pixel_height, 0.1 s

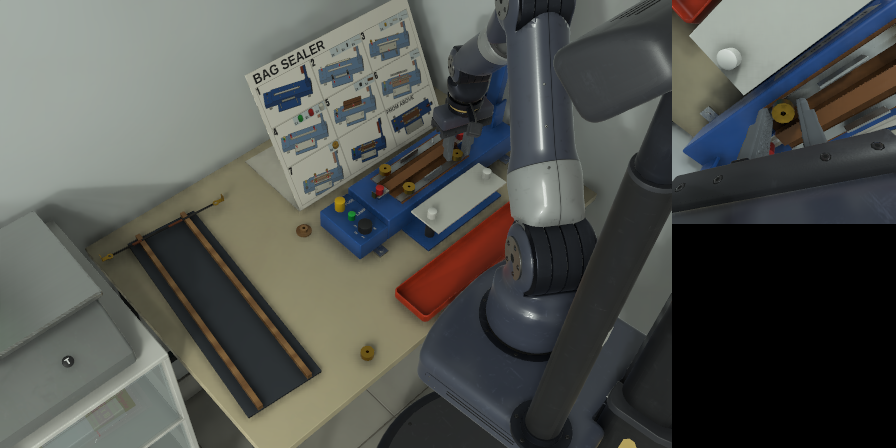R 243 1098 1125, 0 100 0, -92 0 -39, 31. Base. Camera 1185, 0 76 65, 100 0 0

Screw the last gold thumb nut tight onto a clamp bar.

R456147095500500500508
